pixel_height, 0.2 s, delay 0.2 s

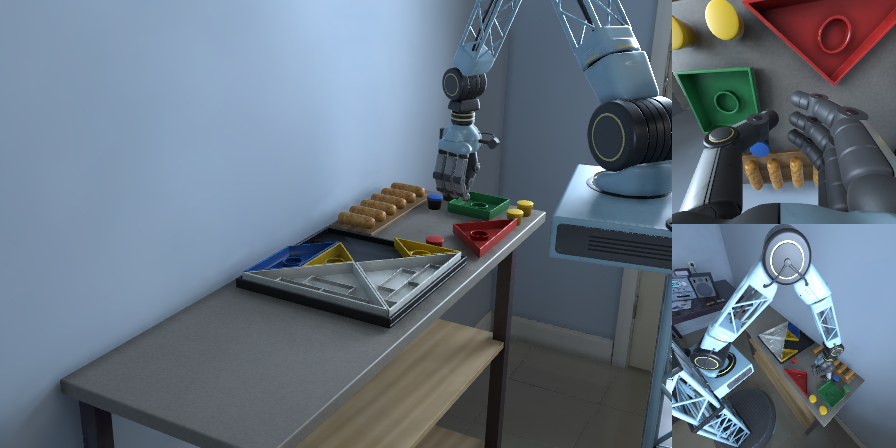R 323 714 2174, 2 100 1, -66 2 -75, 13, tips 0 -19 176, 30 17 178, 0 17 178, -30 17 178. Camera 805, 0 35 94, 100 0 0

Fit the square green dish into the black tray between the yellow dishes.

R467187079501488499499t500500500i500501500m500500500r500501500
